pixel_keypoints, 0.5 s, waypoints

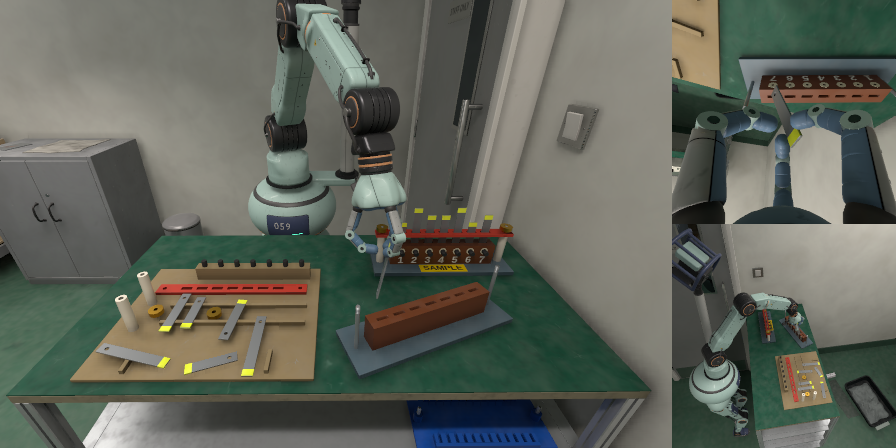R 88 55 569, 12 97 22, 98 -8 -18, 19, tips 0 -17 131, 16 7 132, -17 8 132. Base. Camera 493, 0 -88 -47

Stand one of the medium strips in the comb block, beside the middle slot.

R582442534587538516599537498t500500500i495500498m505499497 B500500500
